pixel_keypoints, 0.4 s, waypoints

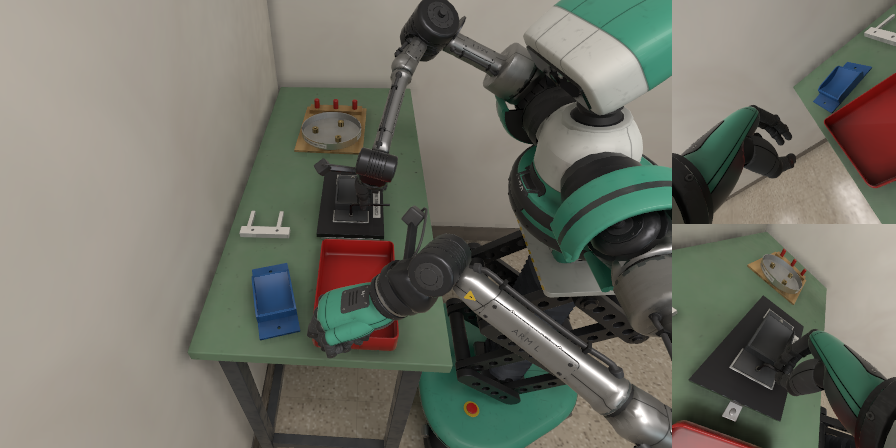R 65 -51 926, -1 69 73, 7 -73 68, 0, tips 14 39 124, 23 54 126, 6 53 125, -10 43 56, -22 41 51. L 14 167 578, 2 71 70, 100 4 -7, 21, tips 15 -29 124, 24 -65 125, 6 -64 125, -10 -40 66, -22 -39 60. Base. Camera 695, -2 -71 -71

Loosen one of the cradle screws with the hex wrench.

R529406503527471502527462502t501515494i498492497m500492496r500500500l501500501 L508596499523668500492666500t500500500i500501500m500500500r500500500l500500500 B500500500
